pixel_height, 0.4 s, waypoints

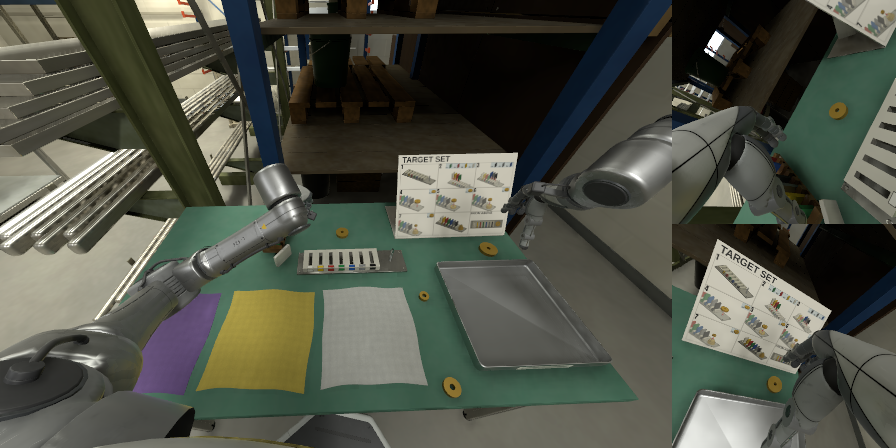R 433 381 388, 0 100 0, 31 0 95, 104, tips 9 -10 133, 25 112 135, 7 113 135, -11 113 131. L -118 465 503, -24 96 11, -35 2 -94, 94, tips 9 5 134, 25 -105 135, 7 -104 135, -11 -43 71. Base. Head 10 44. Camera 634, 0 70 72, 100 0 0

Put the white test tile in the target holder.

R514224253 L292222159509523503468t503483500i500517500m500518500r500500500 B500500500 E500501
